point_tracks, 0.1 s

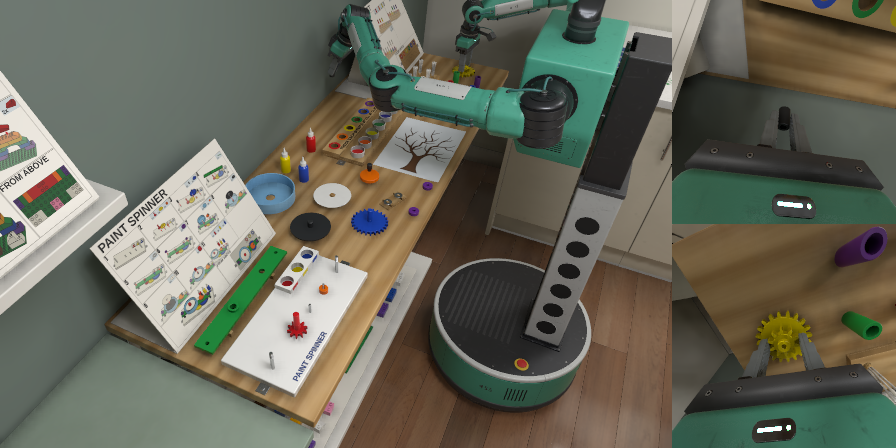R 489 -602 2139, 1 74 67, -56 56 -61, 44. L -10 -521 1896, -35 56 76, -44 61 -65, 17. Base. Camera 1050, 0 -73 -68
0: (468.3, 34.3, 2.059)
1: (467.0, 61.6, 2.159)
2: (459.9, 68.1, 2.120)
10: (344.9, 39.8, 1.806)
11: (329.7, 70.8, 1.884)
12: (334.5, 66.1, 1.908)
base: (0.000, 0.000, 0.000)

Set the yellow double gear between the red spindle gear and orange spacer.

0: (468.6, 33.4, 2.056)
1: (466.7, 61.1, 2.153)
2: (460.7, 66.6, 2.121)
10: (345.9, 39.3, 1.803)
11: (331.7, 69.2, 1.887)
12: (334.3, 66.6, 1.900)
